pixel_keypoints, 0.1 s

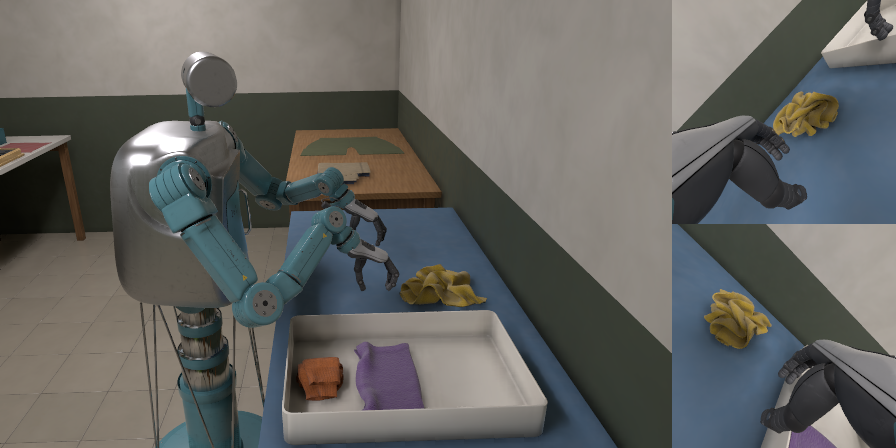R 104 159 1401, 9 93 37, 100 -9 -1, 50, tips 15 14 125, 21 79 126, 4 80 125. L 98 54 1670, 9 93 35, -98 2 17, 50, tips 15 -14 124, 21 -80 126, 4 -79 125. Base. Camera 791, -2 -93 -37

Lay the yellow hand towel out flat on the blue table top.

R535527500527591500550587500t500500500m500500500 L527470500521525499540524500t500501500i500500500m500500500 B498542500
